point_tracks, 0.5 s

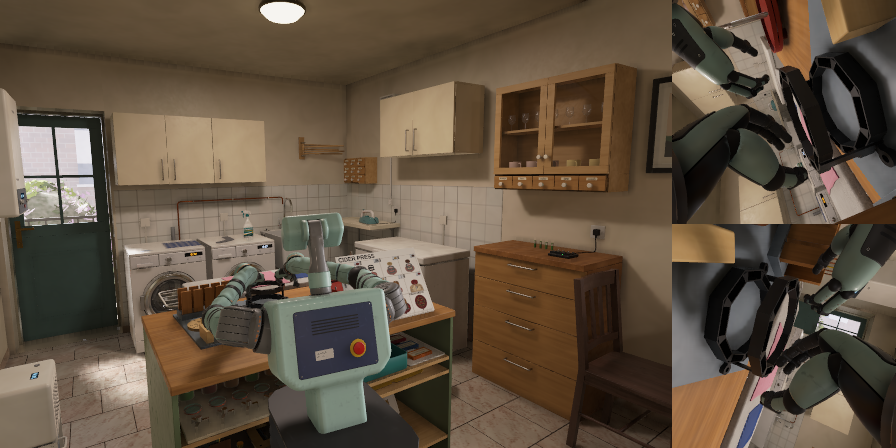R -230 258 1853, 19 48 86, -97 -2 22, 34, tips 12 16 104, 18 63 105, 4 63 105. L -374 267 1810, -52 42 75, -75 19 -63, 34, tips 13 -16 104, 18 -62 105, 4 -63 105. Base. Camera 1474, -1 -99 -12
0: (276.9, 269.2, 1.750)
1: (290.6, 279.5, 1.846)
2: (279.5, 278.9, 1.859)
3: (0.012, 0.016, 0.104)
4: (0.018, 0.063, 0.105)
5: (0.004, 0.063, 0.105)
10: (261.8, 273.9, 1.721)
11: (246.3, 284.3, 1.794)
12: (256.9, 280.8, 1.827)
13: (0.013, -0.016, 0.104)
14: (0.018, -0.062, 0.105)
15: (0.004, -0.063, 0.105)
base: (0.000, 0.000, 0.000)

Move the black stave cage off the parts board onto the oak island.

0: (273.3, 271.6, 1.784)
1: (287.0, 281.6, 1.880)
2: (276.1, 281.1, 1.892)
3: (0.012, 0.016, 0.105)
5: (0.004, 0.063, 0.106)
10: (258.5, 276.6, 1.755)
11: (243.4, 286.5, 1.828)
12: (253.8, 283.1, 1.862)
